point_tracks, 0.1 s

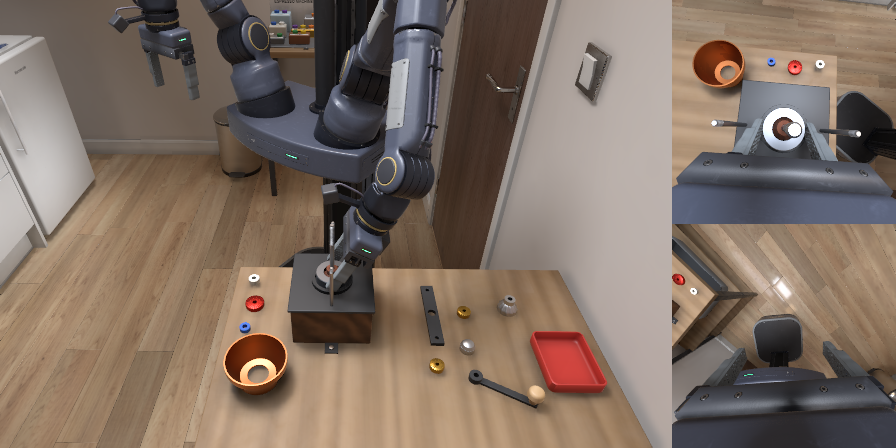R -342 -293 997, 0 80 61, -79 -37 49, 110. L -3 81 825, -48 69 54, 2 -61 79, 59. Base. Camera 1500, 0 -80 -61
0: (162.2, 26.5, 0.924)
1: (194.3, 92.9, 0.965)
2: (156.4, 78.8, 1.029)
10: (368.5, 221.9, 0.761)
11: (333.8, 254.2, 0.857)
12: (333.0, 285.2, 0.794)
base: (0.000, 0.000, 0.000)

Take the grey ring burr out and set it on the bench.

0: (162.2, 26.5, 0.924)
1: (194.3, 92.8, 0.965)
2: (156.4, 78.8, 1.029)
10: (369.7, 205.8, 0.741)
11: (334.0, 242.5, 0.834)
12: (333.3, 269.7, 0.777)
